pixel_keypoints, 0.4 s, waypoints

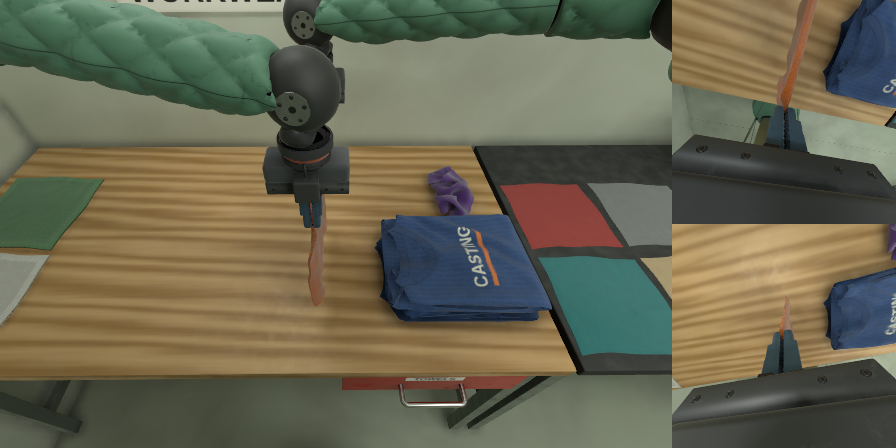R -40 -190 676, 0 66 75, 100 0 1, 3. L -38 -9 516, 0 66 75, 100 -1 0, 4. Base. Head 0 48. Camera 1503, 0 -66 -75

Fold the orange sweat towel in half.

R477273500475361501483361501 L470398499481490499469490499 B500500500
